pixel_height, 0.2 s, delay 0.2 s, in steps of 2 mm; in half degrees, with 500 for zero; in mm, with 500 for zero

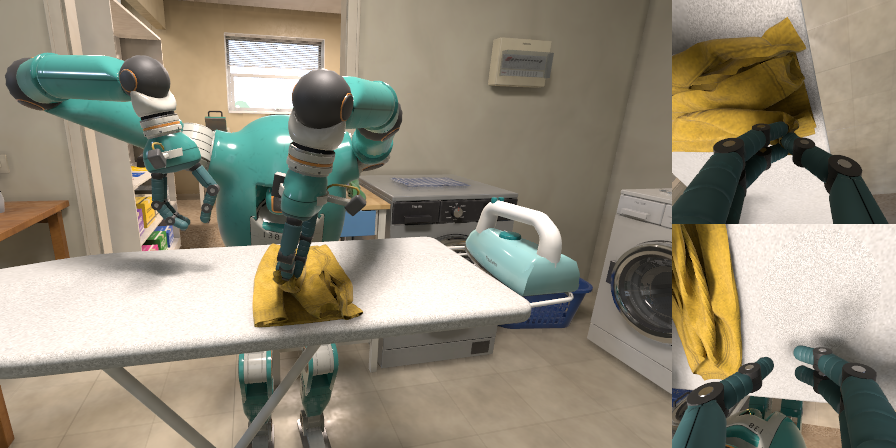R -250 180 647, 23 97 4, -96 23 -16, 20, tips 0 -19 145, 12 18 146, -12 18 146. L -63 211 503, -20 97 10, -14 8 -99, 0, tips 0 6 145, 12 -4 147, -12 -2 146. Camera 1165, 1 28 96, 100 -2 0

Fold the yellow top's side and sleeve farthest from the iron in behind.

R192217493500500500501t500499500i500500500m500501500 L282278469500493499500t500473483i500523487m500519489
